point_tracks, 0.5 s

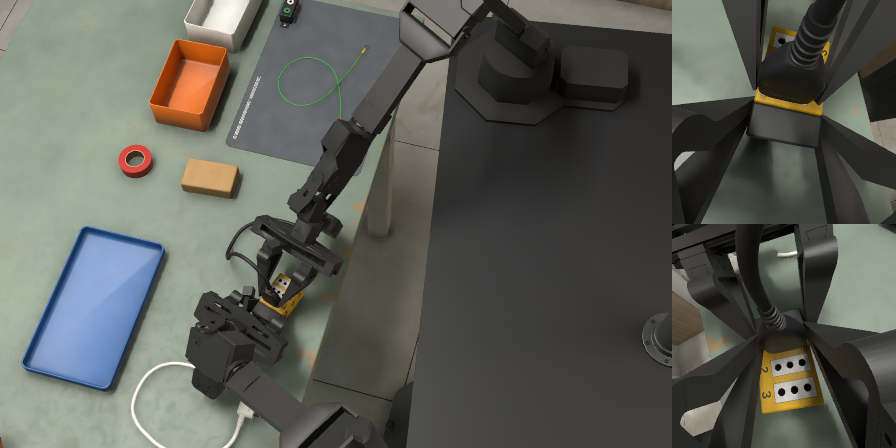R -99 112 1501, -41 87 26, -83 -48 28, 34. L -107 143 1516, 39 -13 91, 82 49 -28, 45. Camera 1423, -3 -47 -88
0: (303.4, 227.5, 1.470)
1: (286.4, 302.2, 1.494)
2: (258.7, 285.2, 1.509)
10: (230.7, 330.1, 1.406)
11: (284.2, 323.2, 1.507)
12: (251.7, 302.1, 1.525)

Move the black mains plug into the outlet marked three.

0: (303.5, 229.1, 1.466)
1: (284.2, 302.5, 1.493)
2: (258.4, 286.1, 1.505)
10: (229.2, 331.0, 1.406)
11: (281.6, 323.3, 1.507)
12: (251.2, 303.7, 1.524)
